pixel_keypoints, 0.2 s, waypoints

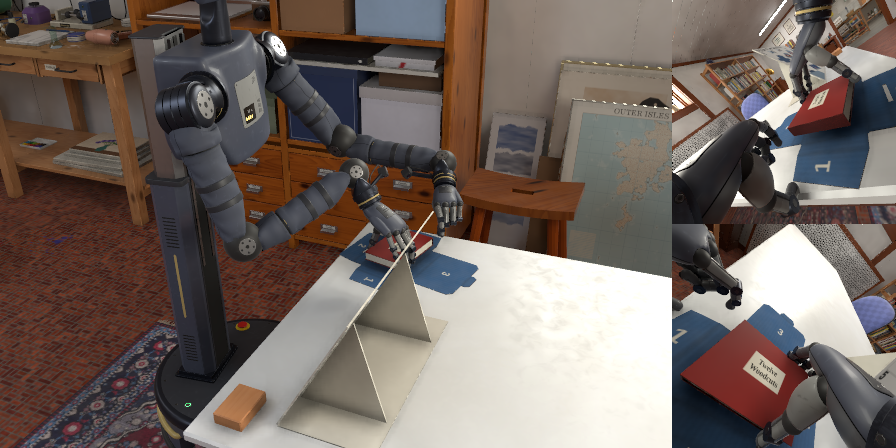R 138 74 1730, 1 89 45, 80 26 -54, 96, tips 17 -16 121, 21 101 125, 4 100 126, -12 99 122, -27 93 108. L 274 29 1829, 1 100 1, 8 -1 100, 38, tips 15 -11 114, 15 -84 116, 6 -44 74, -10 -40 66, -21 -39 60. Base. Camera 1666, -4 -88 -47

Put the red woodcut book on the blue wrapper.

R556480502537535501574554504t496522503i499475503m500487501r500491501l500500501 L603449501602517503604518499t499501500i500500500m500500500r500500500l500500501 B500500500
